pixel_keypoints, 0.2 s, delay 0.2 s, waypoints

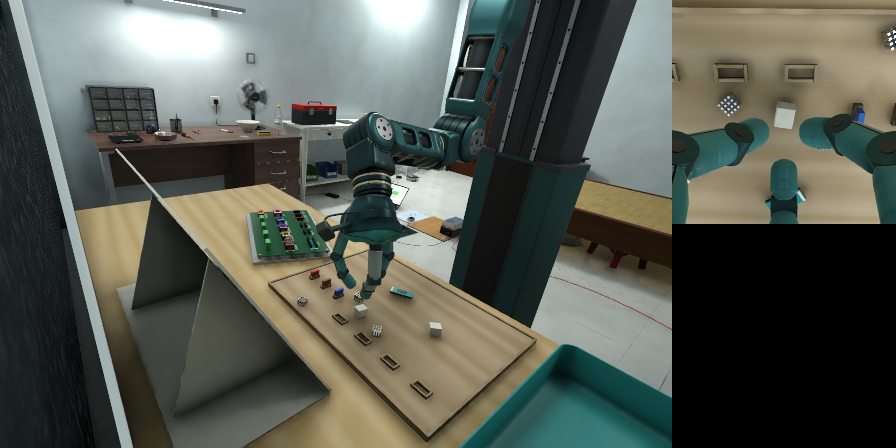R 46 101 586, -7 91 40, -15 -41 90, 24, tips 0 -20 153, 18 10 152, -17 10 152. Base. Camera 400, 7 -92 -39

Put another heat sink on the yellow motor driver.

R551534456547643461537621454t500500500i500500500m500500500 B500500500
